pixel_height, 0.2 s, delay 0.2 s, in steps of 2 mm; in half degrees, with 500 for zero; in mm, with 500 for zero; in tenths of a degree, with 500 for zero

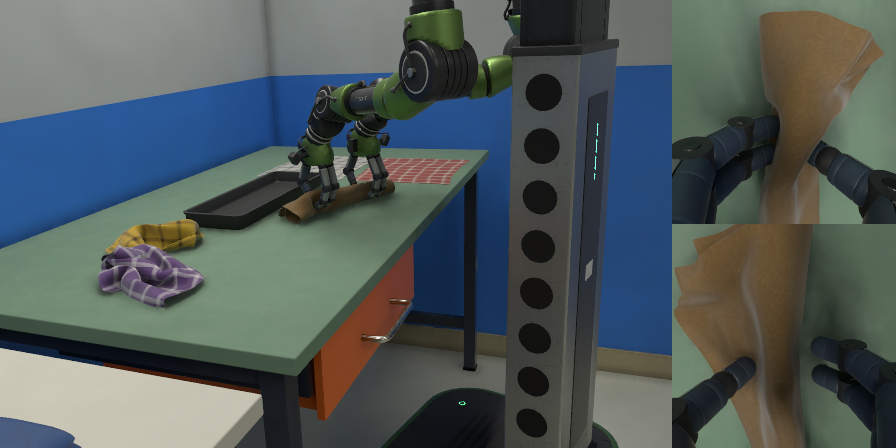R 52 377 1561, 0 100 0, 72 0 -69, 40, tips 0 -29 145, 12 28 147, -12 28 147. L -60 371 1447, -1 100 0, -72 -1 69, 10, tips 0 16 143, 12 -10 145, -12 -11 145. Base. Camera 1204, -1 28 96, 100 5 0

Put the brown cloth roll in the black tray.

R363190412500500500511t500494500i500505500m500506500 L317201416500500500490t500485494i500512495m500512495
